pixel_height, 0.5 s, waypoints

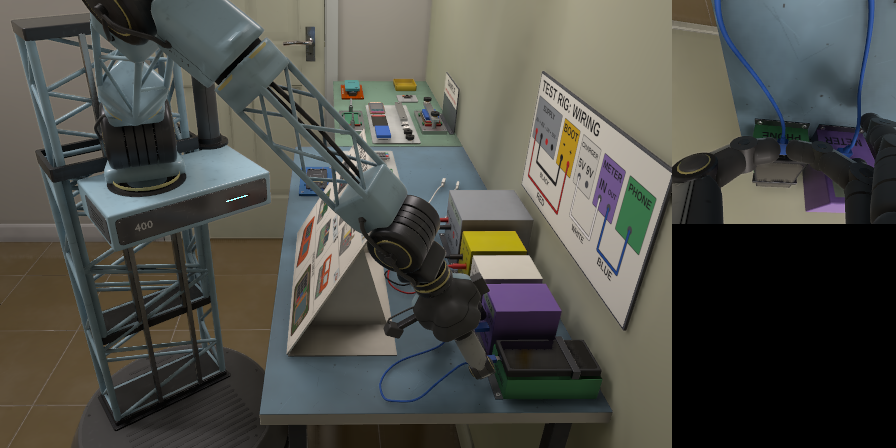R 235 630 690, 50 86 6, -10 -1 99, 5, tips 0 -16 159, 30 94 176, 0 12 161, -30 95 176. Base. Camera 683, 0 49 87, 100 -1 0

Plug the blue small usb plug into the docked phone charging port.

R480356052500500500495t500510495i500501500m500486492r500500500 B500500499
